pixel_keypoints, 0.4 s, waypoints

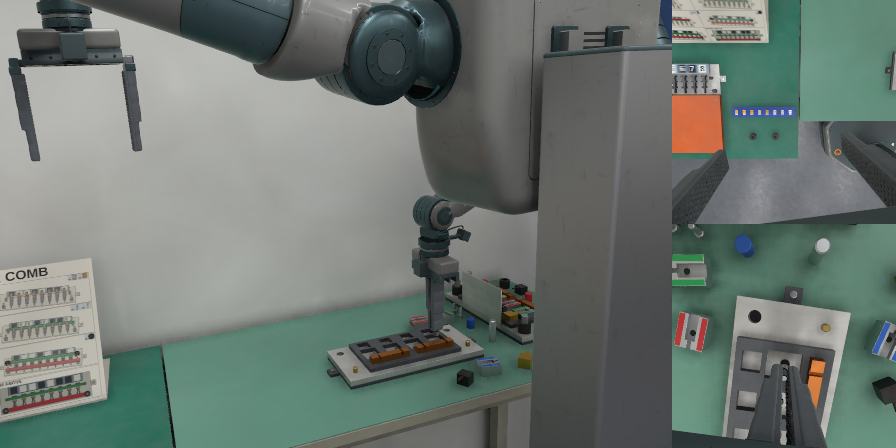R 226 226 1254, 6 97 24, 35 21 -91, 6. L -370 -114 819, 5 97 25, 88 -16 45, 128. Base. Camera 608, -5 -97 -25

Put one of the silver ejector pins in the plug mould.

R597581503596653501599658506 L239260500 B500500500
